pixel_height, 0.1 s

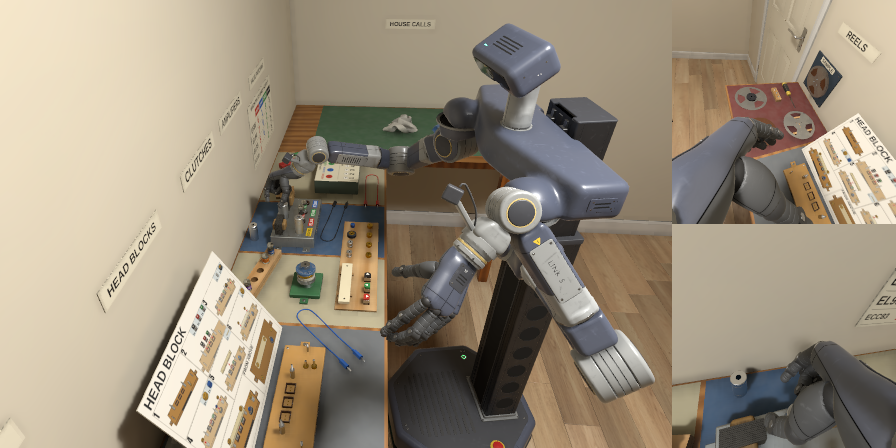R -214 851 1287, -25 90 -35, -78 2 62, 27, tips 15 18 124, 16 75 126, 6 44 74, -10 41 65, -22 39 60. L 91 554 538, -70 65 31, 20 -23 95, 96, tips 15 12 123, 21 -106 124, 4 -106 125, -13 -107 122, -28 -104 102. Base. Camera 972, 0 59 81, 100 1 0

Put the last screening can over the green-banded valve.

R262208105494503507499t500500500m500500500r500499501l500500500 L393300418500500500500 B500500500
